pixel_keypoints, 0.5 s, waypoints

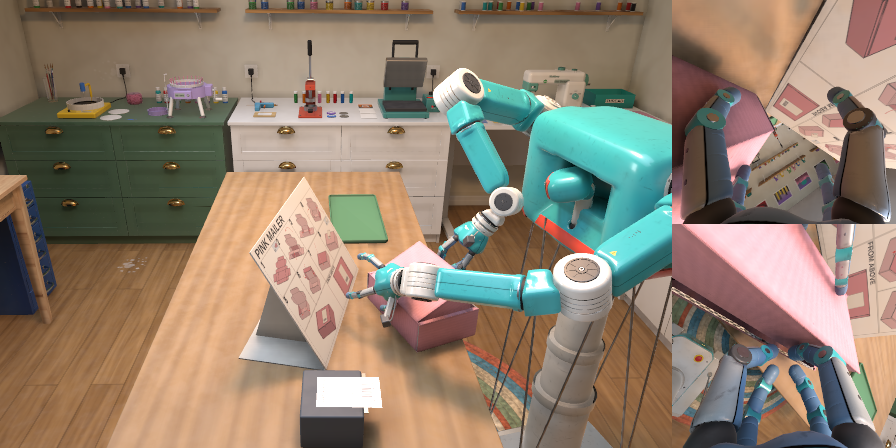R 267 101 1347, -59 71 37, -23 -59 77, 21, tips 0 -18 123, 15 0 123, 0 17 123, -17 0 123. L 86 138 1292, -42 10 90, -81 40 -42, 121, tips 0 66 123, 66 0 123, 0 -69 122, -66 0 123. Base. Camera 773, 1 -90 -43

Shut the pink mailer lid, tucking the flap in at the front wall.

R640510501609572499602553504t500500500i514500504m500501499r499500499 L563593507514611507556578504i501500500m500509503r500500500 B500500500
